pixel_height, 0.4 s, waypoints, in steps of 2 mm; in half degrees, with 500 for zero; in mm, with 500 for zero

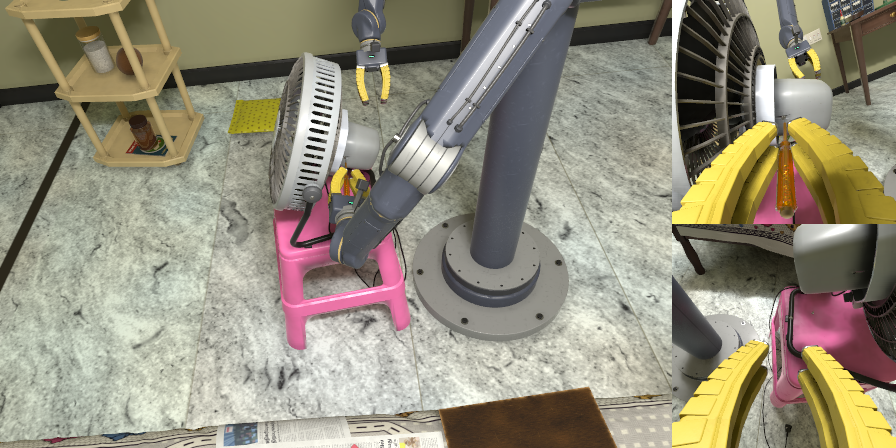R 28 931 1313, 1 64 -77, -100 0 -2, 35. L -57 901 967, -2 2 100, 96 29 1, 9. Camera 1589, -7 74 66, 100 10 0

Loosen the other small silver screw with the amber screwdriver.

R374100329500500500499 L350176341498501577491
